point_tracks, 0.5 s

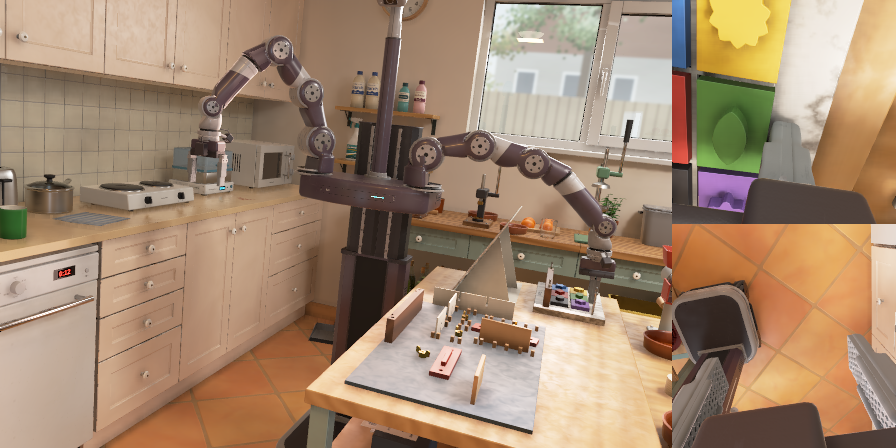R -402 -136 1799, -10 98 18, -92 -16 35, 94. L 769 225 1742, -7 98 17, 93 12 -35, 0. Base. Camera 486, 10 -98 -18
0: (207.4, 140.1, 1.777)
1: (220.8, 181.4, 1.779)
2: (189.8, 176.6, 1.819)
10: (597.1, 258.9, 1.722)
11: (595.0, 298.5, 1.738)
12: (587.8, 297.4, 1.745)
base: (0.000, 0.000, 0.000)

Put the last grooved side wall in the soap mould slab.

0: (207.4, 140.1, 1.777)
1: (220.8, 181.5, 1.778)
2: (189.8, 176.7, 1.818)
10: (599.2, 263.1, 1.662)
11: (597.3, 304.0, 1.678)
12: (589.7, 302.8, 1.685)
